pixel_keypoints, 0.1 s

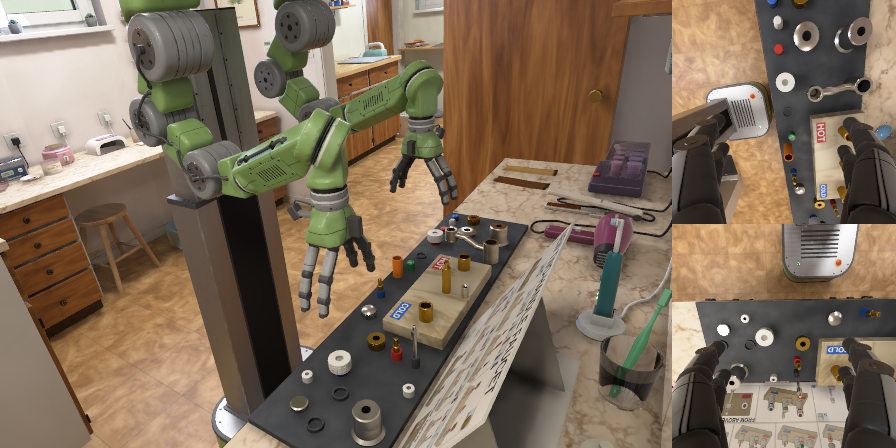R 7 102 763, 10 89 43, 56 -41 72, 126, tips 18 -74 147, 18 74 147, -18 74 147, -18 -74 147. L 208 -79 1069, 10 90 43, 71 24 -66, 126, tips 18 74 147, 18 -74 147, -18 -74 147, -18 74 147. Base. Camera 593, -10 -90 -43

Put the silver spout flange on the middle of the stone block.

R496495500478622500525558500i500500500 L587377505618453519560445490 B500500500
